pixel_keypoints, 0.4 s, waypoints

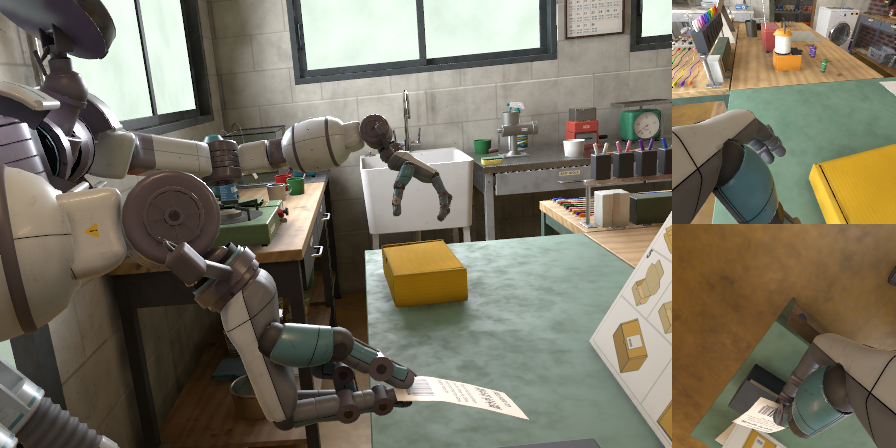R 52 149 544, 99 15 6, -16 96 22, 0, tips 21 48 153, 25 64 155, 9 56 79. L 213 -34 1509, -5 95 -30, -100 -6 -4, 94, tips 21 0 153, 30 -115 155, 5 -115 155. Base. Camera 1280, -9 -97 -23

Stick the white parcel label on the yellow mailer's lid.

R428711506558723506554752506t502509497i502493498m500500500 L583414499561477500603481499t500500500i500501500m500501500 B500500500
